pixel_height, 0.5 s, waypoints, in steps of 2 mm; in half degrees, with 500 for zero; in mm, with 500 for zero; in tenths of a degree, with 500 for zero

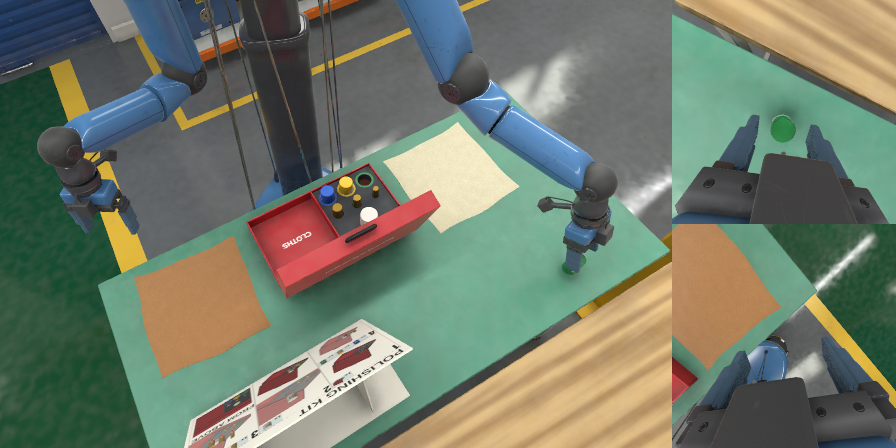R -528 863 480, -1 98 -20, -100 0 6, 94. L 519 949 432, 24 94 -25, -72 0 -70, 62. Base. Camera 1843, -3 88 48, 100 4 0

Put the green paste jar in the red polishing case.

R110225490 L577259435500500500500 B500500500
